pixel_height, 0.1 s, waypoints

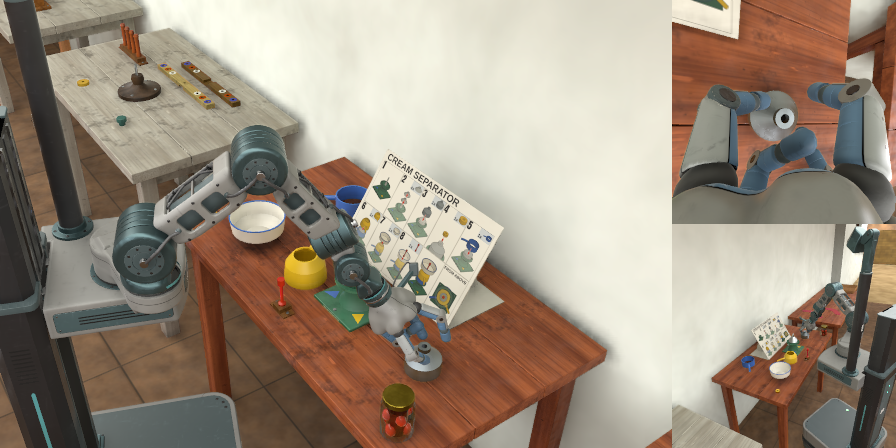R 176 1149 1191, 57 82 -2, -3 0 -100, 52, tips 0 -36 157, 52 0 157, 0 35 158, 23 0 98. Base. Camera 1216, 0 58 82, 100 0 0

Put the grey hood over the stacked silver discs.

R421345067500500500497t500505500i500500500m500496500r500500501
